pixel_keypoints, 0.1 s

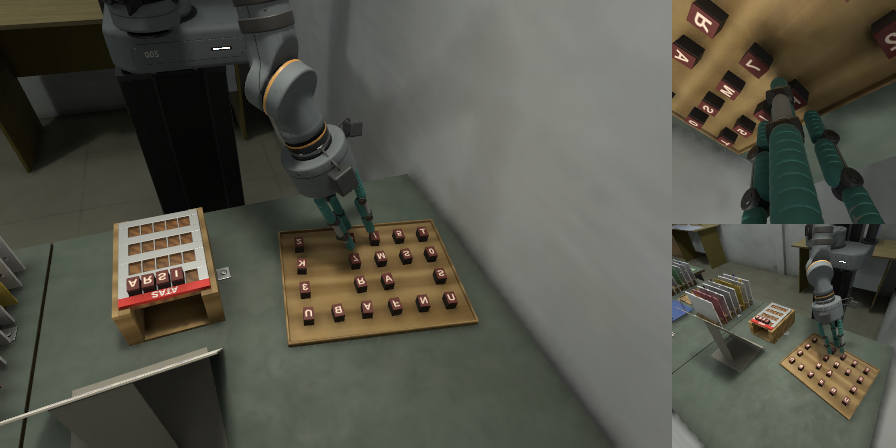R 33 11 727, 34 62 70, -93 31 18, 38. Camera 562, 5 -70 -71

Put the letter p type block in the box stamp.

R494443505533504504502519504
